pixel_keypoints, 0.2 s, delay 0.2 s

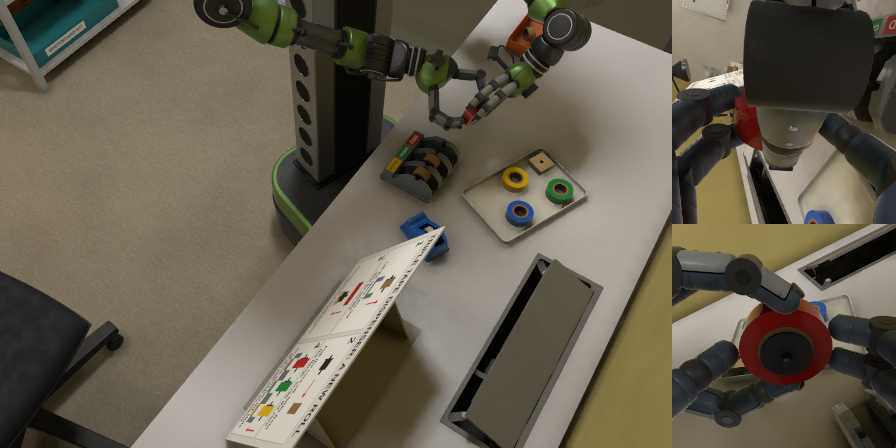R 276 -222 1302, 63 76 -17, -77 62 -12, 55, tips 0 -37 135, 12 35 136, -12 35 136. L 281 -222 1304, -77 63 -12, 2 20 98, 41, tips 0 28 144, 12 -35 147, -12 -24 145. Base. Camera 1127, 0 -53 -85

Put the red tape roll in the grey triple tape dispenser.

R591265502640316500620339503t500515494i500498496m500486494 L681281500636341494639328506t500485496i500519496m500502499
